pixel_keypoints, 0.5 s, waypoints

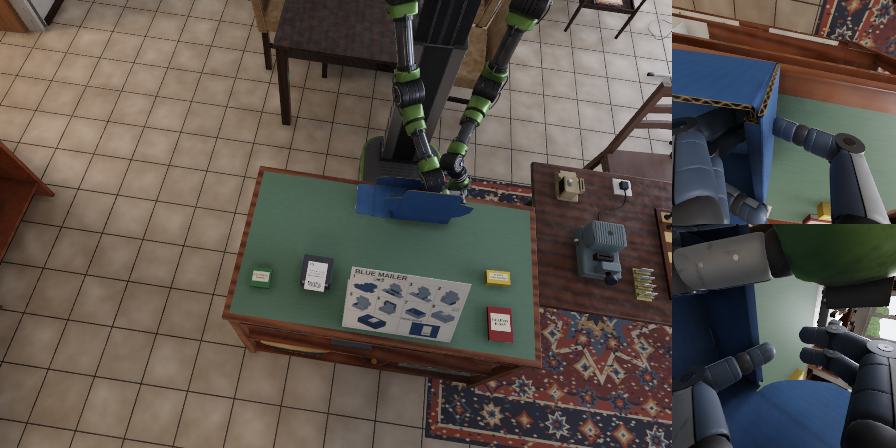R 508 -78 1951, 79 30 53, 61 -39 -69, 22, tips 0 -17 125, 12 22 131, -12 22 130. L 502 -107 2042, -12 57 81, 99 12 7, 3, tips 0 -4 125, 12 -24 128, -12 -26 141. Base. Camera 1797, 5 -42 -90

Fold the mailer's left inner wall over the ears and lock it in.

R595454500609473505621463495t500465509i500500500m500500500 L622437500617465500609463500t500504500i500496501m500498505 B500500500
